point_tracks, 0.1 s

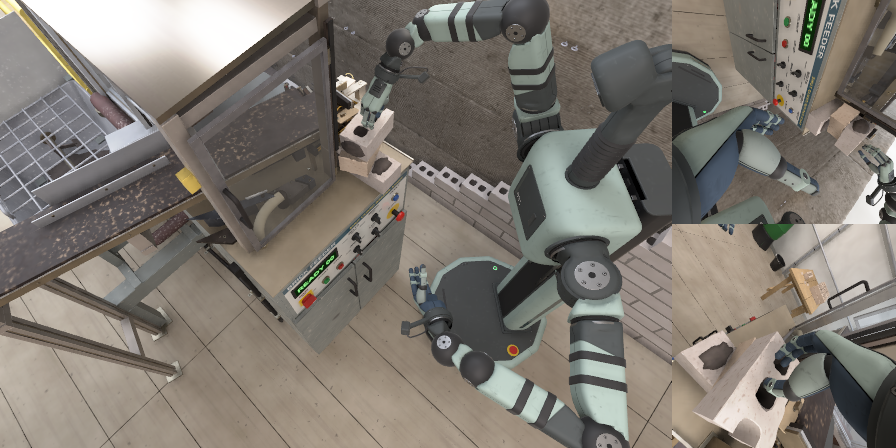R 104 -286 1075, -2 38 93, -59 74 -32, 28, tips 13 20 104, 20 61 105, 6 60 105, -8 34 55. L 198 112 952, -13 -97 19, 3 -19 -98, 81, tips 12 11 103, 18 -89 104, 3 -90 105, -10 -90 102. Camera 2043, -9 -46 -88
0: (378.5, 87.8, 0.964)
1: (378.0, 112.6, 1.083)
2: (368.2, 124.2, 1.068)
3: (0.013, 0.020, 0.104)
4: (0.020, 0.061, 0.105)
5: (0.006, 0.060, 0.105)
6: (-0.008, 0.034, 0.055)
10: (425.2, 319.6, 0.930)
11: (421.9, 267.4, 0.903)
12: (412.2, 270.7, 1.002)
13: (0.012, 0.011, 0.103)
14: (0.018, -0.089, 0.104)
15: (0.003, -0.090, 0.105)
16: (-0.010, -0.090, 0.102)

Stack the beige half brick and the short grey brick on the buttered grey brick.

0: (397.5, 81.8, 0.949)
1: (395.0, 107.7, 1.068)
2: (385.4, 119.2, 1.053)
3: (0.012, 0.019, 0.104)
4: (0.020, 0.060, 0.105)
5: (0.006, 0.059, 0.105)
6: (-0.008, 0.034, 0.054)
10: (425.4, 319.4, 0.930)
11: (422.1, 267.1, 0.903)
12: (412.3, 270.5, 1.002)
13: (0.013, 0.011, 0.102)
14: (0.018, -0.089, 0.105)
15: (0.004, -0.090, 0.106)
